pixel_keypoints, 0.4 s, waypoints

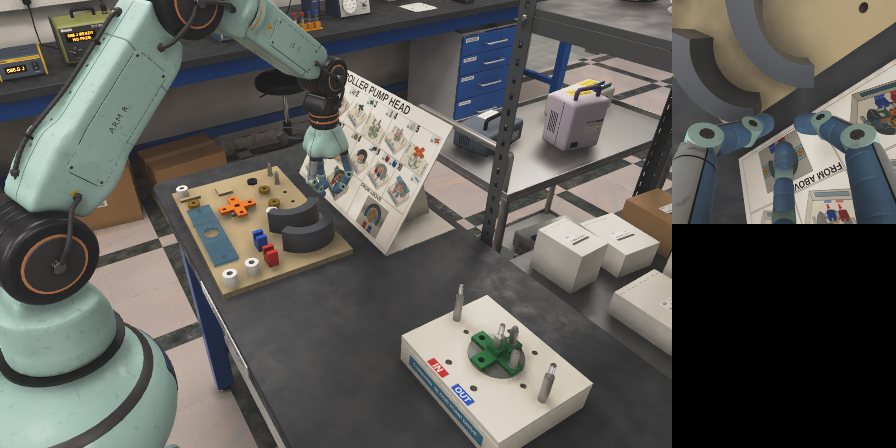R -19 -80 1119, 3 82 57, 62 -47 63, 22, tips 0 -19 146, 16 9 147, -16 9 146. Base. Camera 691, -3 -82 -58

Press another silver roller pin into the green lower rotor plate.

R452347599454423590459409597t500500500i500500500m501500500 B500500500
